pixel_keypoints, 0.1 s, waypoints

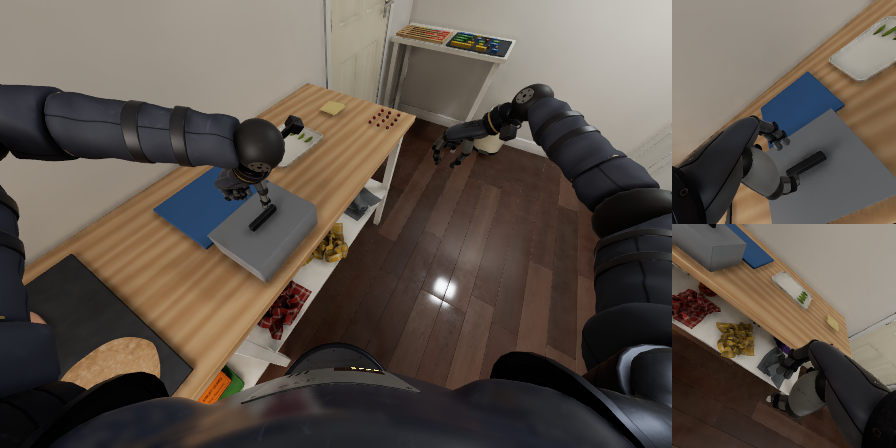R 332 -189 677, -1 58 81, -85 -43 30, 26, tips 15 26 124, 23 67 126, 7 68 125, -10 41 66, -22 39 59. L -190 -60 527, 1 57 82, 85 43 -31, 46, tips 15 -17 124, 24 -77 126, 6 -77 125, -10 -40 64, -22 -39 57. Base. Camera 571, 0 -57 -82

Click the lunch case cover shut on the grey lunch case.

R627351499617411498599401503t500499501i500500500m500500500r500500500l500500499 L394379445427457451404439457t500501501i500500500m500500500r500500501l500500502 B500500500
